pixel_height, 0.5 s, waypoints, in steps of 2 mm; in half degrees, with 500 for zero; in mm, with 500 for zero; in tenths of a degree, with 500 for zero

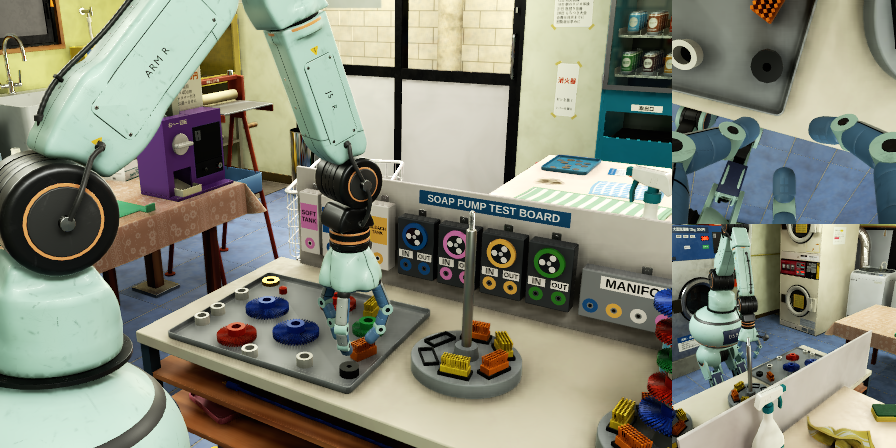R 13 511 948, 0 100 -1, 70 -1 -72, 41, tips 0 -29 147, 25 14 146, -25 14 147. Base. Camera 1359, -1 33 95, 100 2 0

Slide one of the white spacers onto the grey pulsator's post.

R297326413501433501500t500500500i500500501m500499500 B500500500
